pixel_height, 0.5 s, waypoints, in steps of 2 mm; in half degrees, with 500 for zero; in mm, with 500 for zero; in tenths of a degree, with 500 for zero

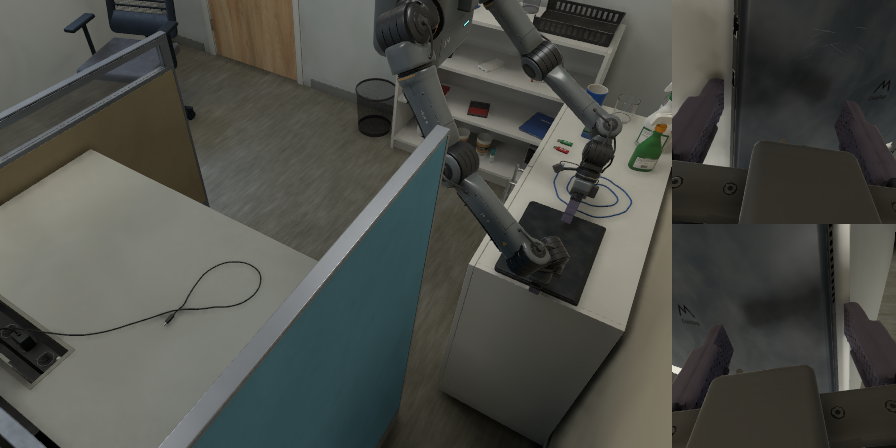R 573 1135 910, 25 88 39, -48 47 -74, 94. L 725 1134 1145, -26 89 -39, -48 -47 -74, 94. Base. Camera 1953, -1 71 70, 100 1 0

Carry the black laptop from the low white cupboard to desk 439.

R541271409500499500500 L567216409499500500500 B500500500
